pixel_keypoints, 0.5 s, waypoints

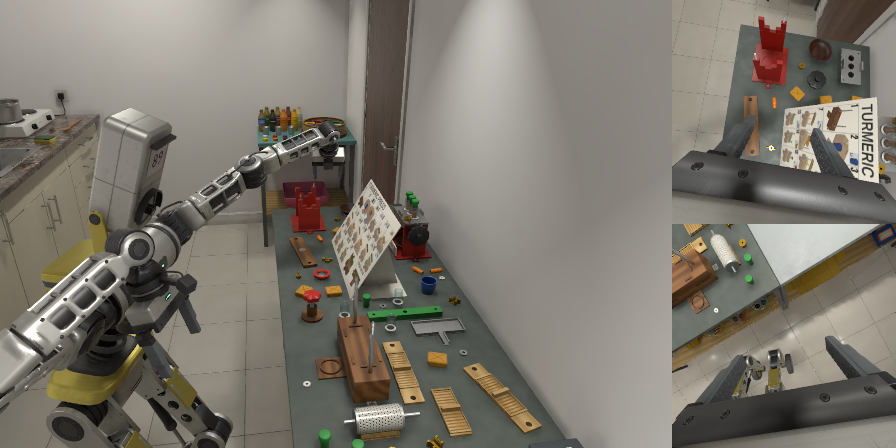R -280 223 869, 27 88 38, -14 43 -89, 110. L -31 -176 1745, -4 58 81, 100 0 5, 76. Base. Camera 911, 2 -90 -43

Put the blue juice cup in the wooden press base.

R317600500 L491391500 B614500501
